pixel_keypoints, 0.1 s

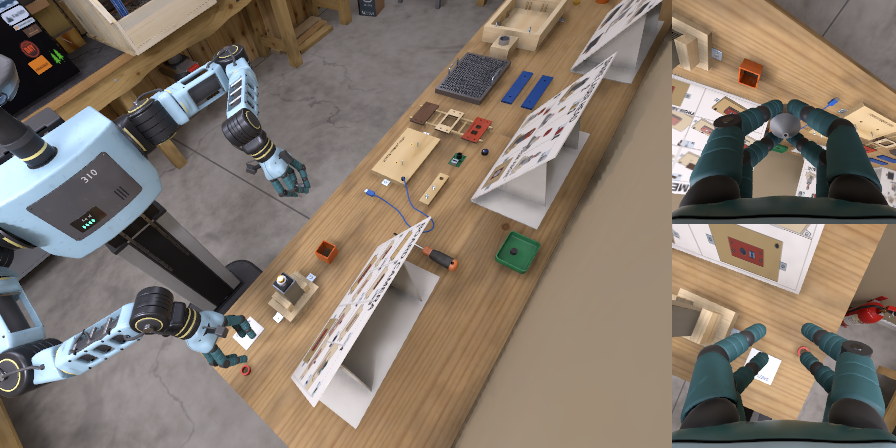R -217 279 762, 58 53 62, -23 84 -49, 36, tips 19 -26 131, 19 26 131, -19 26 131, -19 -26 131. L -96 -94 896, 54 57 62, 20 -80 57, 3, tips 19 11 130, 19 -9 130, -19 -7 130, -19 9 130. Base. Camera 861, -18 -54 -82

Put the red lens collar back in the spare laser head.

R364683543409693533400724540t500500500i500500500m500501500r500500500 L434401500465444497462449502t498492496i505514493m505512495r505486494 B500500500
